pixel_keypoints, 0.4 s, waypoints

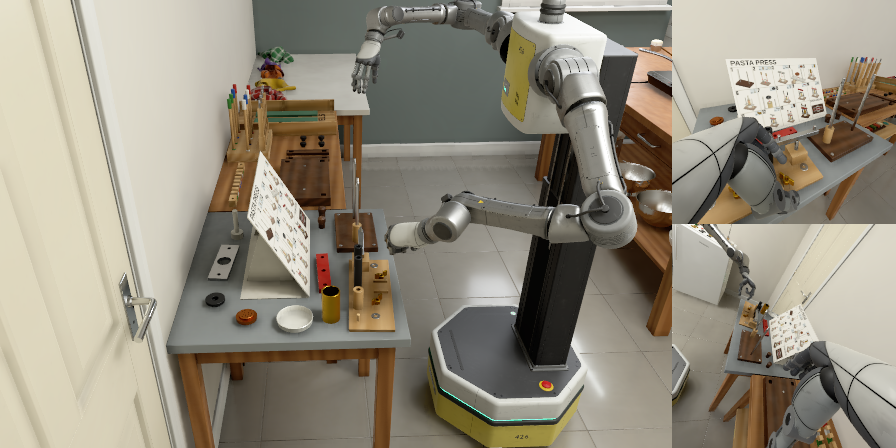R 119 -495 2073, 1 86 51, -47 45 -76, 104, tips 9 -10 133, 25 112 135, 6 113 135, -11 113 131. L 183 59 1590, 9 41 91, 99 7 -13, 25, tips 14 -22 134, 16 -79 135, 7 -47 80, -11 -43 71. Base. Camera 1007, 0 -86 -51

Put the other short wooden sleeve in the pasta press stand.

R533241500539285500525299500t500500500i500500500m500500500r500500500 L563527474563551480546554472t500500500m500500500r500500500 B500500500
